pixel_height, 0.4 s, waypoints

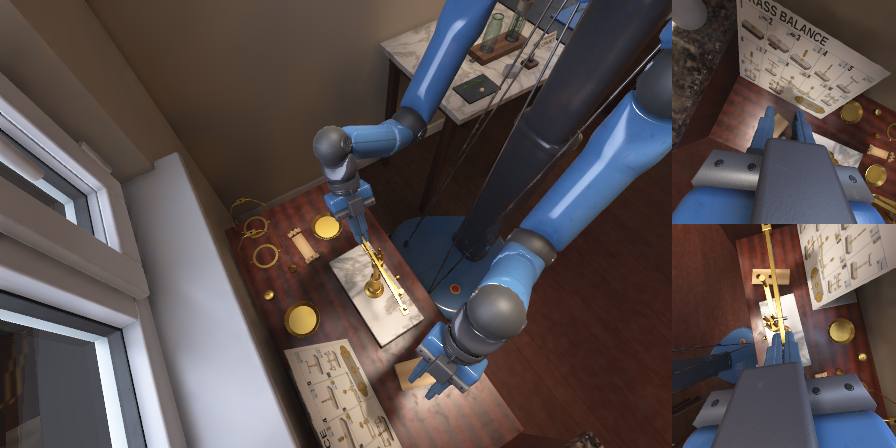R 15 691 345, 25 83 -50, -90 0 -45, 5. L 118 680 39, -35 86 -36, -71 1 70, 27. Base. Camera 1054, -6 88 48, 100 6 0

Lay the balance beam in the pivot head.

R370235360499492499495 L423382374 B500500500
